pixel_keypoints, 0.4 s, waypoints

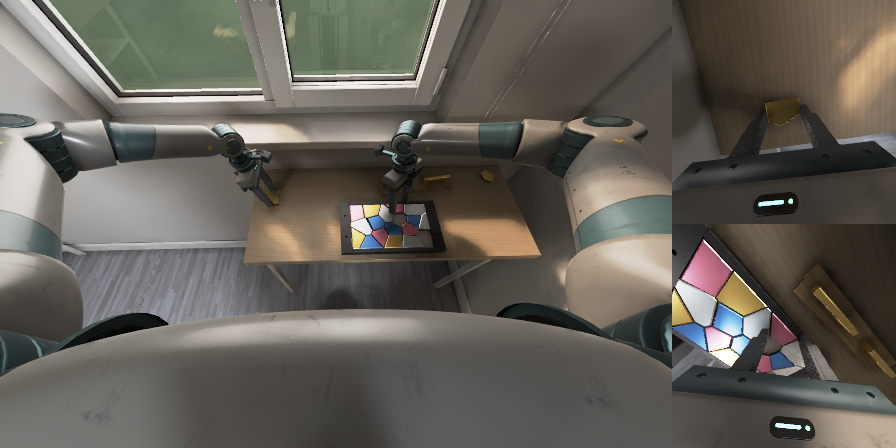R 221 -67 785, 14 59 80, 73 -60 32, 60. L -239 -104 825, 20 46 86, 1 88 -47, 62. Base. Camera 700, 0 -47 -88

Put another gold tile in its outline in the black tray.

R568425476556475478571455478 L416417465432462472435438467 B500500500
